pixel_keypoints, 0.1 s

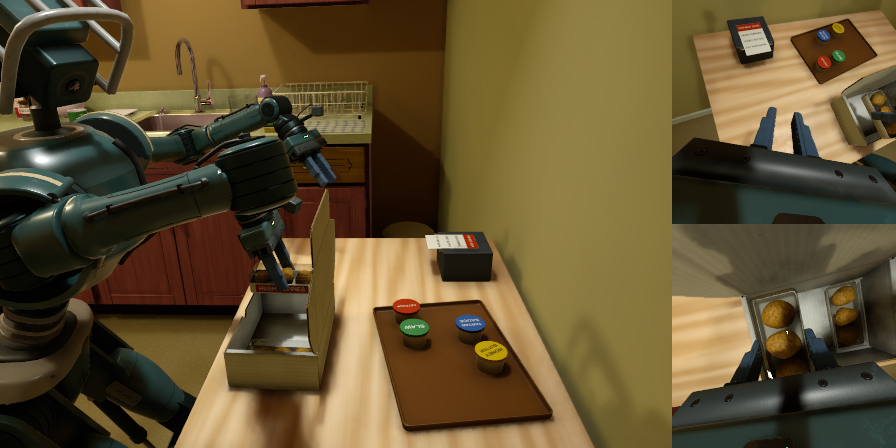R -98 99 984, 38 87 32, -11 39 -92, 56. L -22 -106 1204, 58 81 -9, -58 34 -74, 22. Base. Camera 588, -4 -92 -39

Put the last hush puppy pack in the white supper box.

R426500503455568500448595505 L460371500 B500500500
